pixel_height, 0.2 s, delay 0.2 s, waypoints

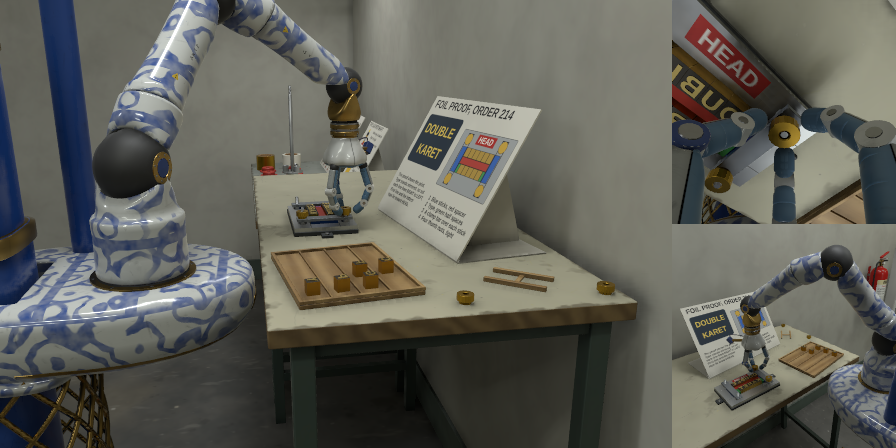R 14 308 1268, -1 100 -1, 42 0 -91, 32, tips 0 -24 146, 21 12 146, -21 12 146. Base. Camera 359, 0 26 96, 100 2 0

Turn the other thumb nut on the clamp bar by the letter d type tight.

R344206050501396501501t500500500i500500500m500500500 B500500500
